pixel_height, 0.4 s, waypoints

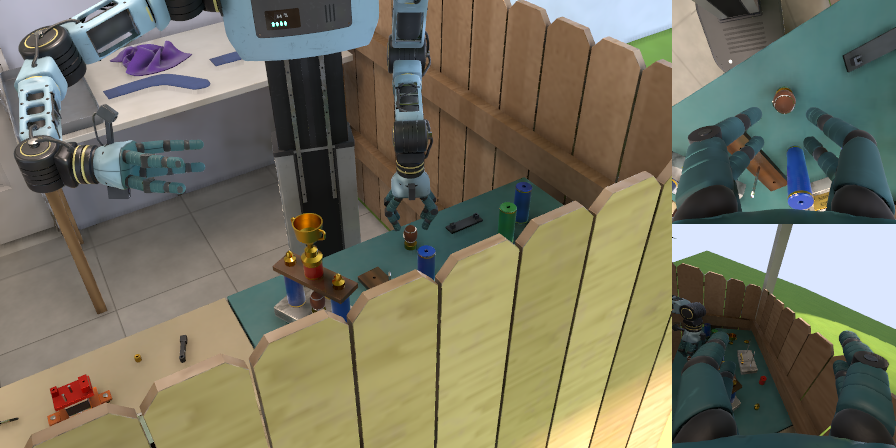R -270 539 843, 100 7 -2, 0 -35 -94, 112, tips 19 -66 131, 19 66 131, -19 66 131, -19 -66 131. L 97 941 1182, 0 100 0, 100 0 -2, 45, tips 19 31 131, 19 -31 131, -19 -31 131, -19 31 131. Base. Camera 1035, -5 62 78, 100 8 0

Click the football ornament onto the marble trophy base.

R185164497 L410235049499500500501t500500500i500500500m500500500r500500500 B500500500
